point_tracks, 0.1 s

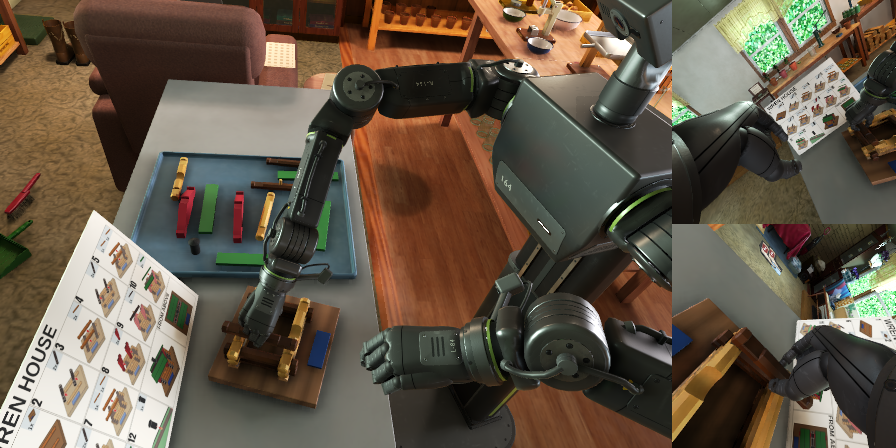R -141 207 828, -31 61 73, -26 68 -68, 8, tips 13 25 105, 14 53 105, 6 38 54, -9 35 48, -18 35 44. L 57 166 525, -35 53 77, 93 25 25, 18, tips 13 -18 104, 13 -61 105, 5 -37 62, -8 -34 56, -18 -33 50. Base. Camera 861, 11 -68 -72
0: (272.5, 303.4, 0.740)
1: (262.0, 327.9, 0.838)
2: (256.3, 340.6, 0.819)
3: (0.013, 0.025, 0.105)
4: (0.014, 0.053, 0.105)
5: (0.006, 0.038, 0.054)
6: (-0.009, 0.035, 0.048)
7: (-0.018, 0.035, 0.044)
10: (437.0, 327.1, 0.433)
11: (397.9, 365.7, 0.530)
12: (368.7, 360.3, 0.520)
13: (0.013, -0.018, 0.104)
14: (0.013, -0.061, 0.105)
15: (0.005, -0.037, 0.062)
16: (-0.008, -0.034, 0.056)
17: (-0.018, -0.033, 0.050)
base: (0.000, 0.000, 0.000)

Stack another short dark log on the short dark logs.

0: (273.3, 314.5, 0.733)
1: (261.5, 340.2, 0.827)
2: (257.8, 349.8, 0.813)
3: (0.015, 0.034, 0.103)
4: (0.014, 0.044, 0.103)
7: (-0.018, 0.034, 0.044)
10: (436.9, 326.8, 0.433)
11: (397.7, 365.3, 0.530)
12: (368.7, 360.0, 0.520)
13: (0.013, -0.019, 0.104)
14: (0.012, -0.061, 0.105)
